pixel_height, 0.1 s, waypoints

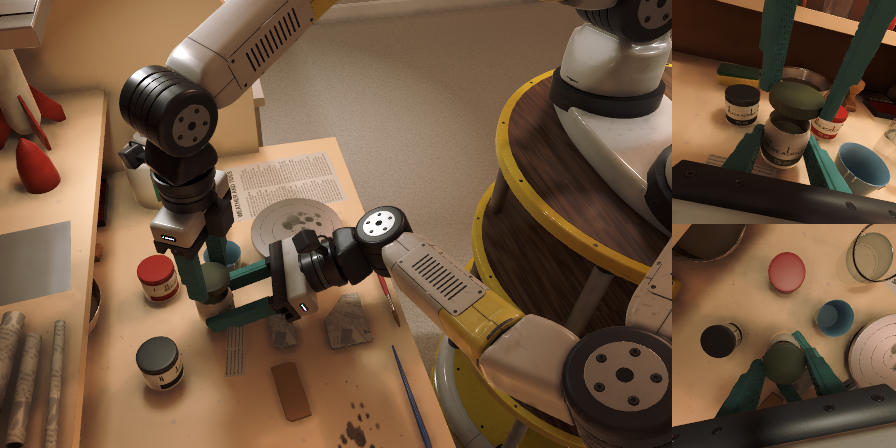R -166 591 483, 0 100 0, 29 0 96, 52. L -164 660 483, -92 38 -13, -14 0 99, 51. Camera 706, 1 71 70, 100 -1 0

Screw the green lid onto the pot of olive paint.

R207273115500501500494 L217303045500500500490
